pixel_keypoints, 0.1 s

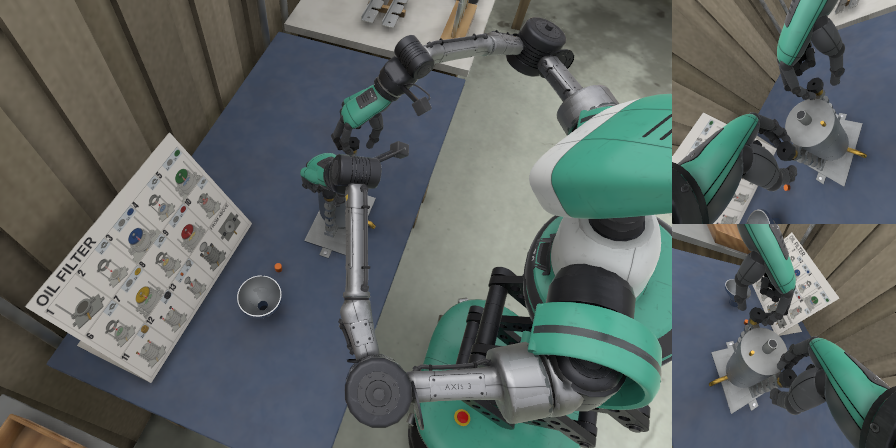R 51 -170 1056, 1 54 84, -96 23 -14, 34, tips 16 25 124, 24 70 125, 8 77 127, -10 40 66, -22 39 59. L -9 -63 992, 0 53 85, 51 73 -45, 35, tips 14 -24 124, 24 -75 126, 6 -74 126, -10 -41 66, -22 -40 59. Base. Camera 1810, -1 -52 -85

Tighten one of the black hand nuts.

R522317503531375502511383503t499498500m498491498r500500500l500500500 L497394502502462505493441498t500500500i499509499m500504500r500500500l500500500 B500500499
